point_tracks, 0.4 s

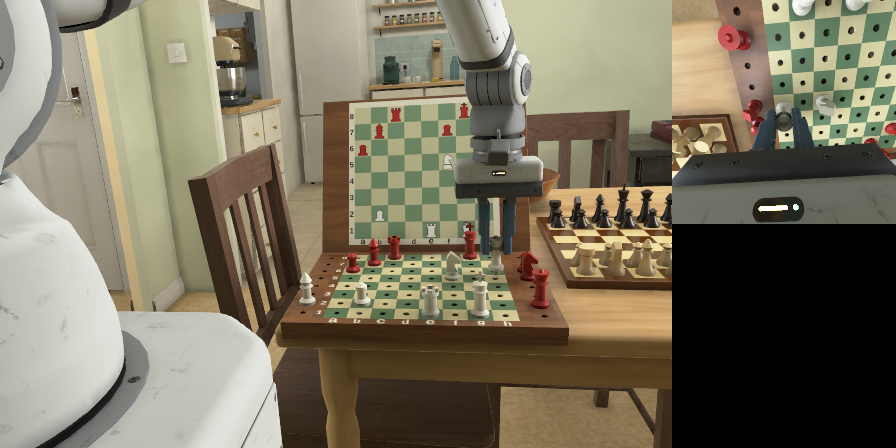R 225 29 764, 7 96 27, -98 2 18, 18. Base. Camera 1075, -7 -96 -27
0: (496.0, 159.0, 0.732)
1: (509.2, 243.8, 0.760)
2: (480.8, 244.1, 0.767)
base: (0.000, 0.000, 0.000)

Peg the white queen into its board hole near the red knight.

0: (495.7, 167.7, 0.734)
1: (501.9, 251.8, 0.764)
2: (487.2, 251.9, 0.768)
